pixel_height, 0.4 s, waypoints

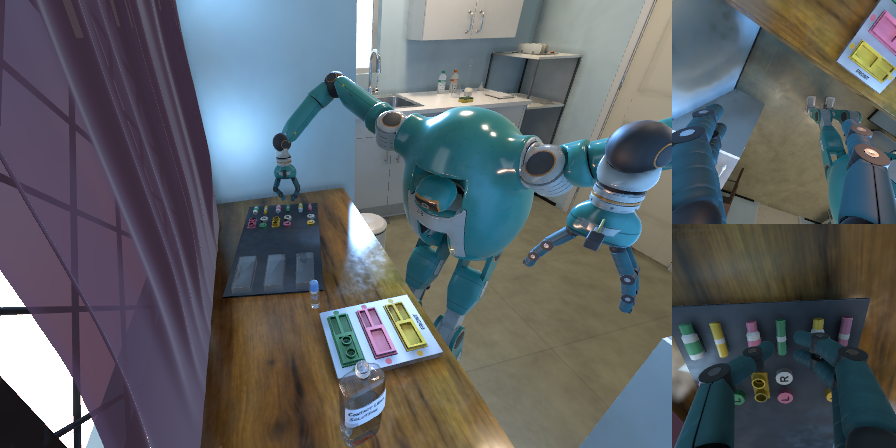R -215 621 1230, 0 100 0, 100 0 9, 21, tips 0 -20 145, 12 19 147, -12 18 146. L 411 386 430, 0 100 0, -68 0 73, 126, tips 0 75 145, 12 -74 147, -12 -74 147. Base. Camera 689, -1 53 85, 100 2 0

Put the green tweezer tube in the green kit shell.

R288204026500501500501t500500500i500499500m500500500 L575277303 B500500500
